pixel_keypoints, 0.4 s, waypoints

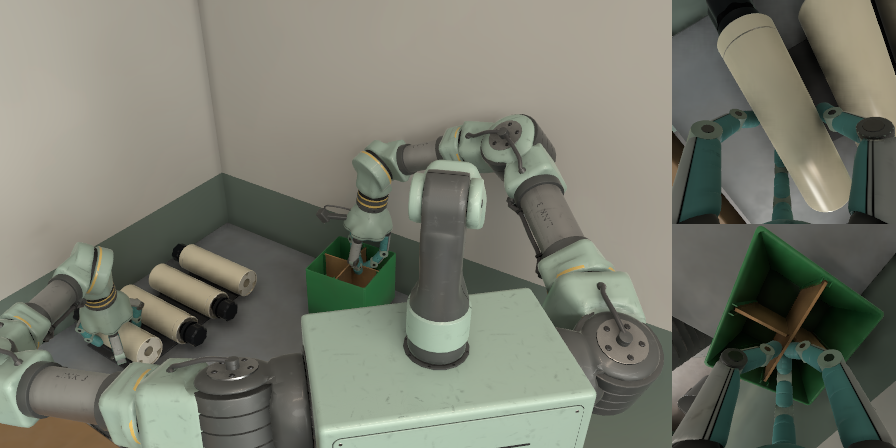R 52 84 1339, -10 81 58, 51 -46 73, 2, tips 0 -11 147, 7 4 145, -6 4 146. L -426 228 1275, -5 65 76, 56 -61 56, 63, tips 0 48 146, 29 -21 145, -28 -21 145. Base. Camera 1676, -3 -84 -54

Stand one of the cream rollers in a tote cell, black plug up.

R532487499522563497528552501t500496499i503501499m497501499 L273570461307604461277638474t500477495i493517496m508517496 B500500500
